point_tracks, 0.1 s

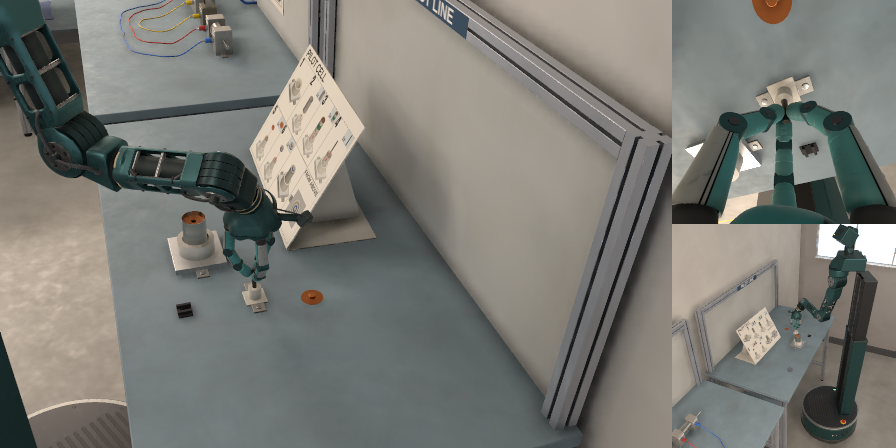R -148 82 1294, -4 81 58, -56 47 -69, 5, tips 0 -9 153, 10 6 153, -10 6 153. Base. Camera 887, 4 -82 -58
0: (250.9, 213.7, 1.224)
1: (257.4, 264.9, 1.303)
2: (248.6, 272.0, 1.285)
3: (0.000, -0.009, 0.153)
4: (0.010, 0.006, 0.153)
5: (-0.010, 0.006, 0.153)
base: (0.000, 0.000, 0.000)

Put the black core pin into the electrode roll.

0: (250.8, 209.9, 1.220)
1: (256.4, 262.2, 1.296)
2: (249.4, 267.8, 1.283)
3: (0.000, -0.002, 0.148)
4: (0.001, 0.001, 0.147)
5: (-0.001, 0.001, 0.147)
